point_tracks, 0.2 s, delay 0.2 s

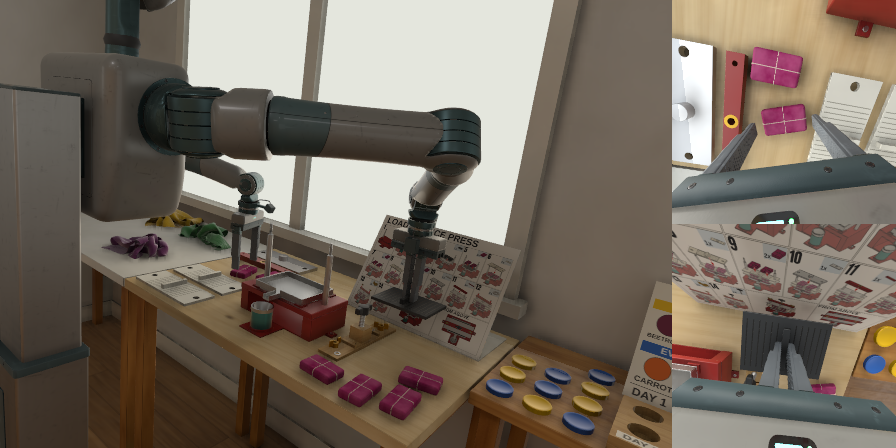R 190 184 1196, -12 97 22, 78 23 -58, 11. L -301 122 1535, -11 97 22, -35 17 -92, 102. Base. Camera 542, 11 -97 -22
0: (416.1, 250.1, 1.169)
1: (403.6, 292.6, 1.205)
2: (414.2, 296.5, 1.187)
10: (246.4, 224.8, 1.508)
11: (233.7, 264.7, 1.478)
12: (253.3, 255.5, 1.591)
base: (0.000, 0.000, 0.000)

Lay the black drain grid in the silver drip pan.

0: (378.3, 231.2, 1.229)
1: (369.2, 272.9, 1.262)
2: (375.3, 275.0, 1.250)
10: (246.3, 224.8, 1.508)
11: (233.6, 264.6, 1.478)
12: (253.2, 255.5, 1.591)
